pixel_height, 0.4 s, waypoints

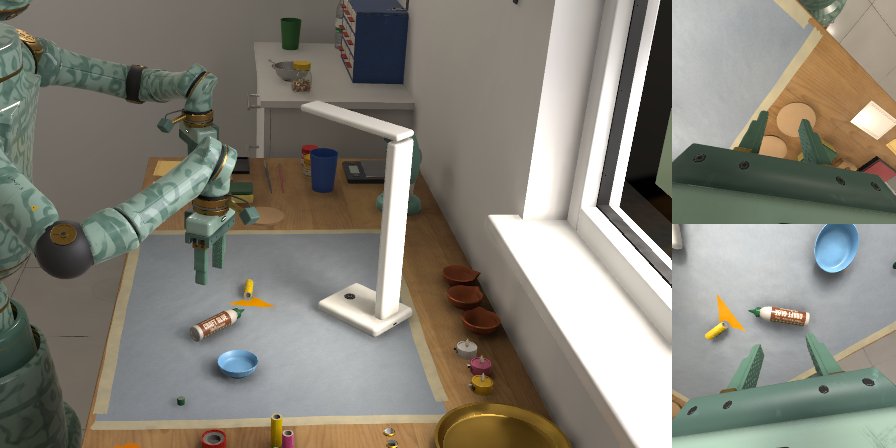R -193 756 1427, -3 100 1, -30 0 -95, 60. L -276 746 1864, -1 100 1, -50 -1 87, 44. Camera 880, 2 42 91, 100 -5 0

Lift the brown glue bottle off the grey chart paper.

R213282100501429509500 L197172142499570501500
